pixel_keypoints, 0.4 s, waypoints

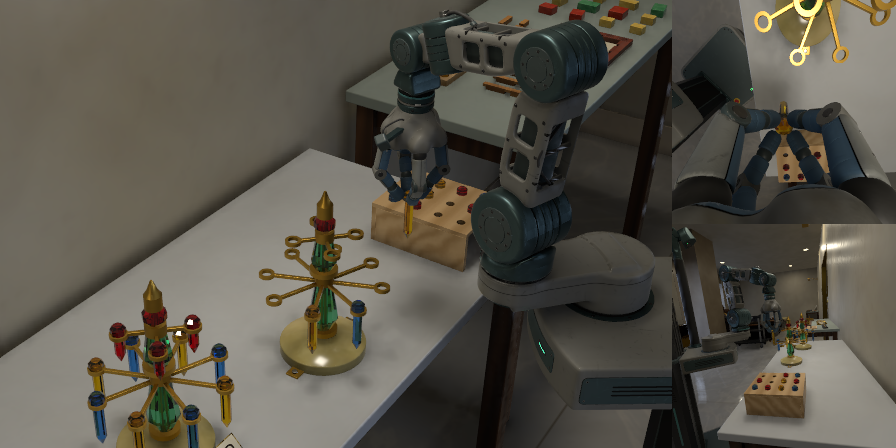R 125 -57 1758, -2 84 55, -17 -54 82, 18, tips 0 -19 157, 19 0 157, 0 18 157, -18 0 157. Base. Camera 1142, 2 -85 -53

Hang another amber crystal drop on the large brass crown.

R550417442549520447546508441t500505498i492499496m500492496r507499497
